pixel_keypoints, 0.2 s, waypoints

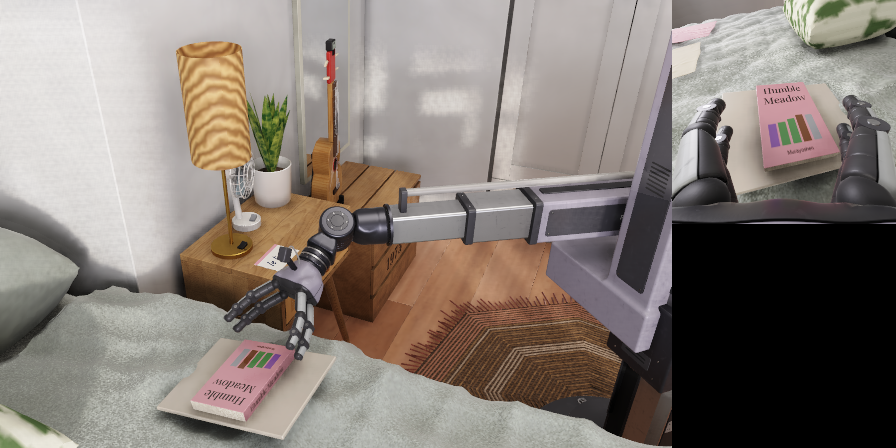R -126 194 1083, -51 75 -42, -79 -22 57, 126, tips 18 -74 147, 18 74 147, -18 74 147, -18 -74 146. Camera 820, -1 -86 -51

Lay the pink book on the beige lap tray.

R485566515476661514418616515t500500500i500500500m500500500r500500500
